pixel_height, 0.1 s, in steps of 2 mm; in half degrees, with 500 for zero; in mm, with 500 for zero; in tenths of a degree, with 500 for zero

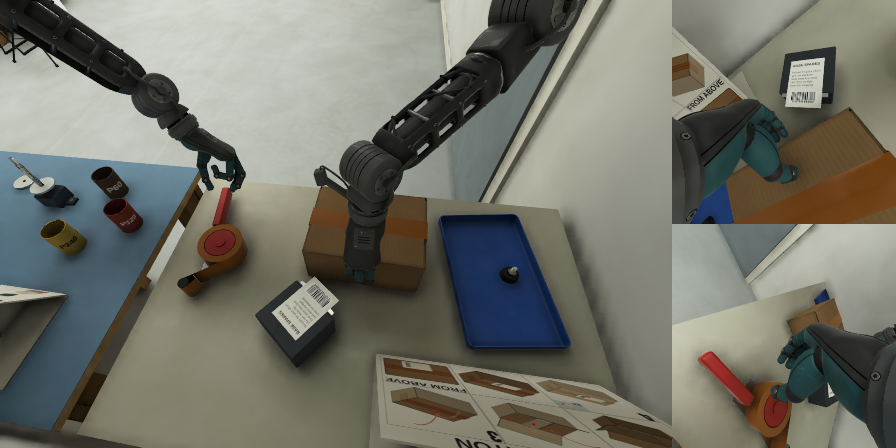R -294 542 512, -12 91 -40, 97 18 13, 36, tips 15 21 125, 24 72 125, 6 72 125, -10 41 66. L 22 555 325, 6 91 41, 13 -42 90, 50, tips 15 -14 125, 21 -79 125, 4 -79 125, -12 -80 122. Base. Camera 1482, -3 81 58, 100 4 0

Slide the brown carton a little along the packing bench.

R225182480484507506501t500500500m500499500r500500500 L358246464500500500500t500499500i500501500r500501500 B500500500
